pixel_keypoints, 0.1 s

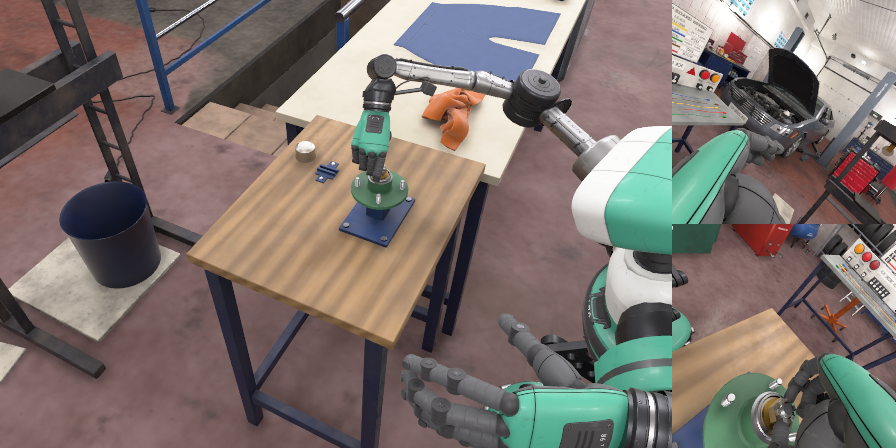R 91 -110 1205, 2 70 72, -19 71 -68, 10, tips 17 28 106, 18 64 107, 7 43 72, -10 40 64, -21 39 58. L 118 112 505, -54 -39 75, 84 -26 47, 96, tips 15 12 123, 21 -106 124, 4 -106 125, -13 -107 122, -28 -104 102. Base. Camera 1763, -1 -70 -71

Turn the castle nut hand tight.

R544355501544419496539426504t501509496i501490496m500500497r500500497l501500498 L740813500
